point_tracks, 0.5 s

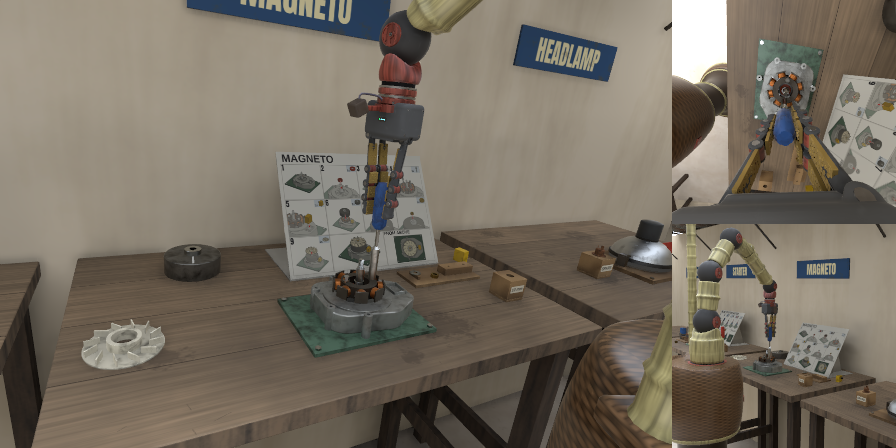R 82 -34 739, -10 95 30, -60 -30 74, 25. Base. Camera 405, 10 -95 -30
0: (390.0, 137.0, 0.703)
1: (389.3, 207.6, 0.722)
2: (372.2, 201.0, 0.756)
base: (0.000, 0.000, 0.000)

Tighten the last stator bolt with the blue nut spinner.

0: (389.8, 137.0, 0.703)
1: (384.0, 206.7, 0.725)
2: (376.3, 201.7, 0.754)
